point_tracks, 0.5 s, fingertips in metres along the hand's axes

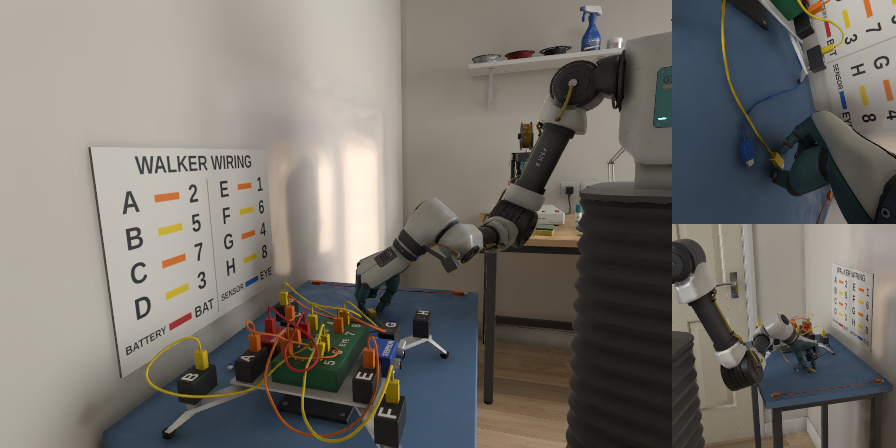R 75 175 824, -11 85 52, -93 9 -34, 10, tips 15 29 124, 15 65 126, 7 44 69, -10 41 62, -21 40 56. Base. Camera 324, -4 -99 -16
0: (381.1, 261.2, 0.761)
1: (377.6, 305.8, 0.829)
2: (364.5, 308.1, 0.819)
3 thumb: (0.015, 0.029, 0.124)
4 index: (0.015, 0.065, 0.126)
5 middle: (0.007, 0.044, 0.069)
6 ring: (-0.010, 0.041, 0.062)
7 little: (-0.021, 0.040, 0.056)
base: (0.000, 0.000, 0.000)

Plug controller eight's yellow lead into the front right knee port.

0: (380.1, 237.9, 0.754)
1: (376.6, 284.9, 0.821)
2: (363.5, 286.9, 0.811)
3 thumb: (0.016, 0.029, 0.124)
4 index: (0.015, 0.064, 0.126)
5 middle: (0.006, 0.044, 0.072)
6 ring: (-0.010, 0.041, 0.064)
7 little: (-0.021, 0.040, 0.058)
